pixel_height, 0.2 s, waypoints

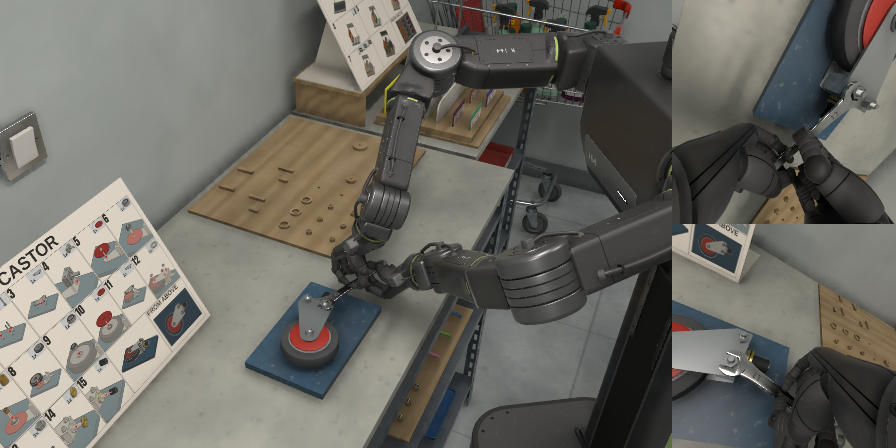R 27 884 962, 11 96 -27, -66 28 70, 3, tips 15 27 90, 16 47 91, 5 38 53, -9 35 48, -18 35 43. L 51 872 1006, -71 0 71, 1 -100 0, 1, tips 15 -37 102, 20 -55 105, 5 -45 102, -9 -35 48, -18 -35 44. Base. Camera 938, 0 61 79, 100 0 0

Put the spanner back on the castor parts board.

R350287054500500500497t500506497i501494497m500499501r500500500l501499500 L363266066500500500516t498512502i500500500m501492502r500501505l501501503 B500500500
